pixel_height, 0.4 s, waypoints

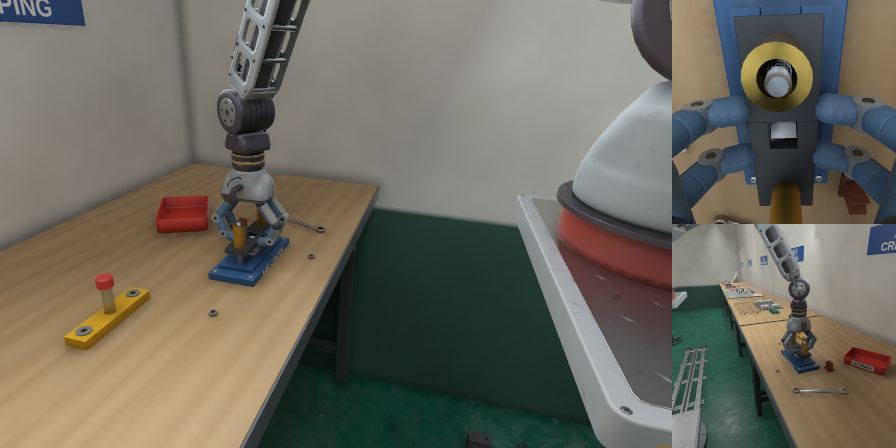R -151 371 759, 0 100 0, -97 0 25, 38, tips 18 -28 131, 18 26 130, -18 27 130, -18 -27 131. Base. Camera 416, 2 40 92, 100 -4 0

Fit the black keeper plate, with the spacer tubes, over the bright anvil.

R251241041500501500485t500513495i500482492m500482492r500520491 B500500500
